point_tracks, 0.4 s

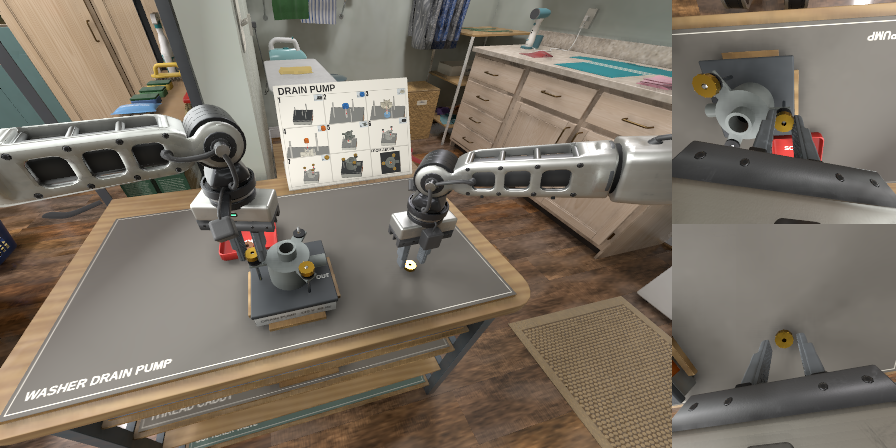R 161 75 551, 0 74 67, 97 -17 19, 36. L -146 50 450, 0 74 67, -100 -2 3, 23. Base. Camera 467, 0 -74 -67
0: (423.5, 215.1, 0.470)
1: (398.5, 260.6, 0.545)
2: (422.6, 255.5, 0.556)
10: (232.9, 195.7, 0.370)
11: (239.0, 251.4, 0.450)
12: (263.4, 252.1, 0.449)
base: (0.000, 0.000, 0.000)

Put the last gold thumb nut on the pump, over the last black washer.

0: (421.3, 222.4, 0.483)
1: (397.3, 265.9, 0.558)
2: (420.8, 260.8, 0.569)
10: (233.8, 197.3, 0.373)
11: (247.4, 250.8, 0.456)
12: (256.2, 254.9, 0.449)
